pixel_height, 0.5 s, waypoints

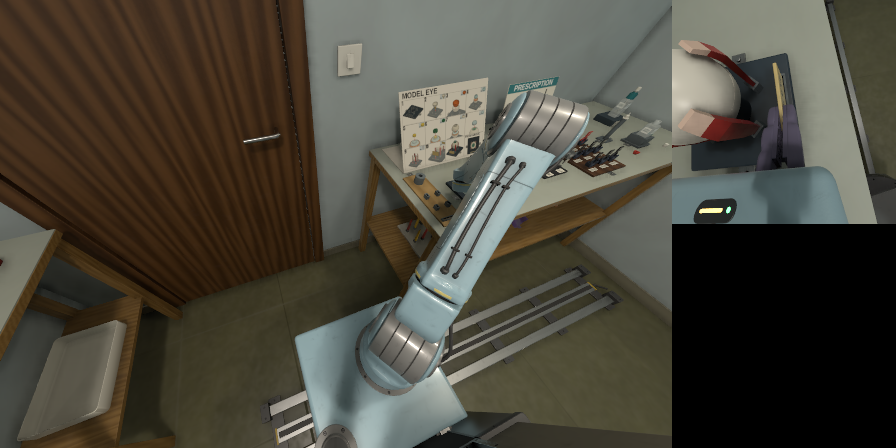R 536 553 573, 74 62 27, 35 -1 -94, 3. Base. Camera 601, 0 78 63, 100 0 0

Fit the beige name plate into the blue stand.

R487196043500500501497 B500500500
